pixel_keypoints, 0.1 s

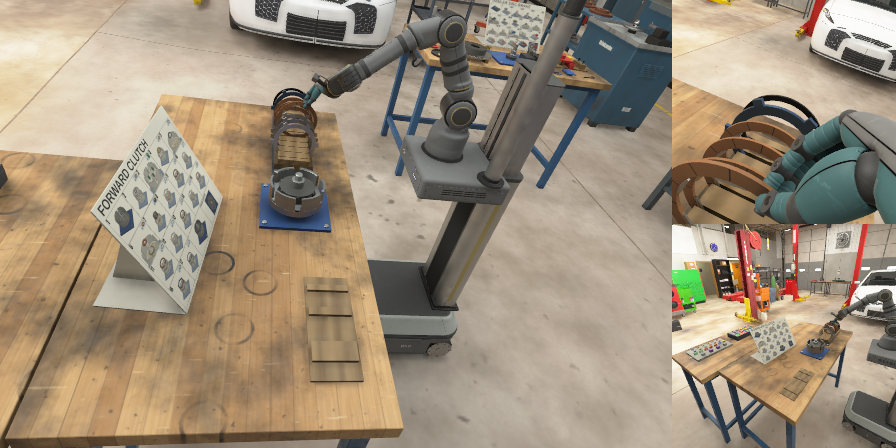R -98 -395 1446, -64 59 49, -7 -69 73, 0, tips 14 32 105, 18 43 102, 7 43 101. Base. Camera 1660, 17 -76 -63

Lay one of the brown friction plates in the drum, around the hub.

R495255471472300473472295473t501514495i499493496m498492496
